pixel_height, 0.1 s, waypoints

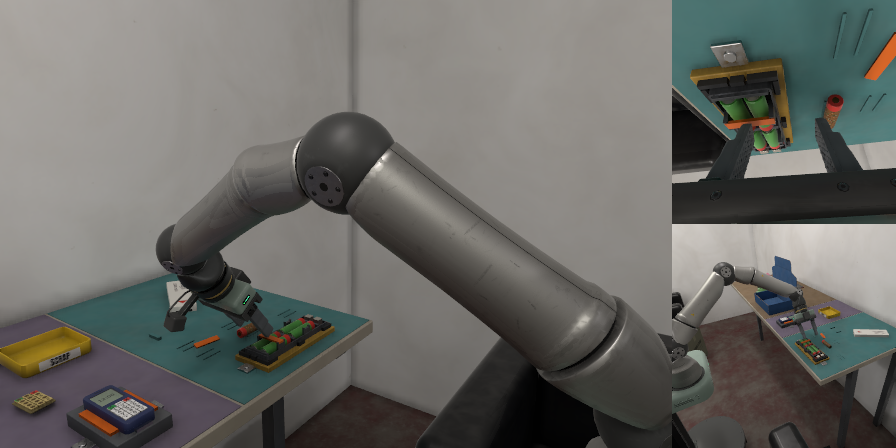R -152 380 826, 35 78 51, -81 -3 59, 58. Base. Camera 436, 0 23 97, 100 0 0

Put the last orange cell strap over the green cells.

R240322055485502513500 B499500500
